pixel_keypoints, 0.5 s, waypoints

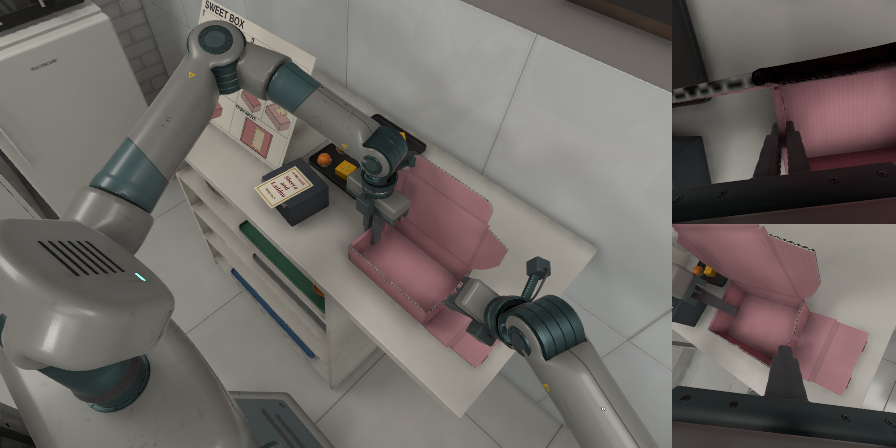R 217 145 793, -17 5 98, 79 61 11, 0. L 82 27 964, 0 59 81, 68 59 -43, 9. Camera 819, 0 -59 -80

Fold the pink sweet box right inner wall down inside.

R725678477673670476682686472 L539467501539521503533514499
